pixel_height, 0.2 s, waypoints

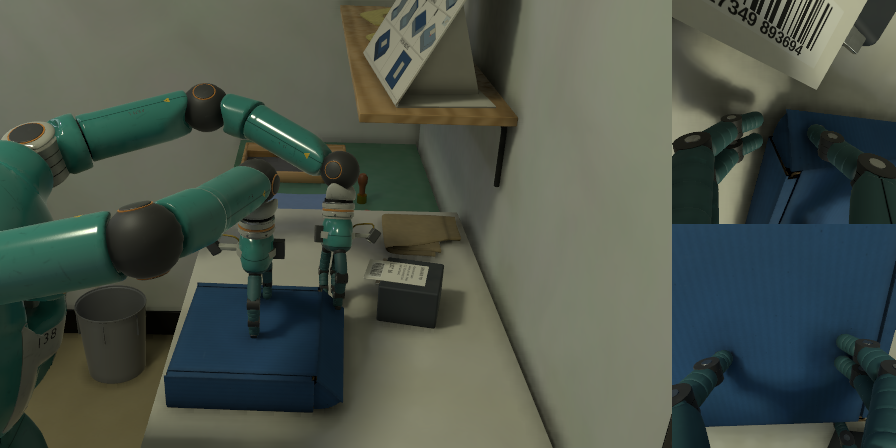R -109 689 1097, 0 100 1, 0 -1 100, 99, tips 0 -59 146, 12 57 147, -12 57 146. L 22 726 1205, -1 93 -38, 20 -37 -91, 42, tips 0 32 146, 12 -27 147, -12 -28 146. Base. Camera 765, 2 43 90, 100 -4 0

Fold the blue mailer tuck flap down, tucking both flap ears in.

R257312068500501501501t500501500i500503500m500500500 L330300030509505504497t500498500i500500500m500500500 B500500500
